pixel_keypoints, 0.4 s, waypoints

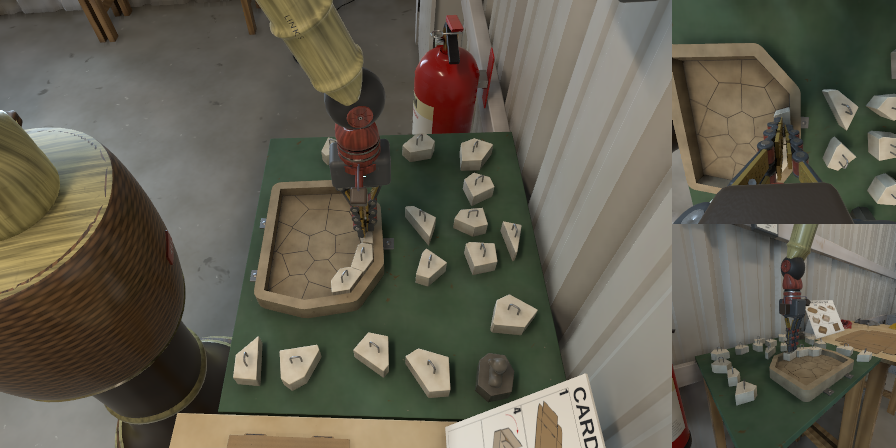R 52 -4 894, 10 60 80, 100 -6 -8, 3. Base. Camera 780, -9 -60 -80

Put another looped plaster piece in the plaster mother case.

R524429502518497502537496501 B500500500
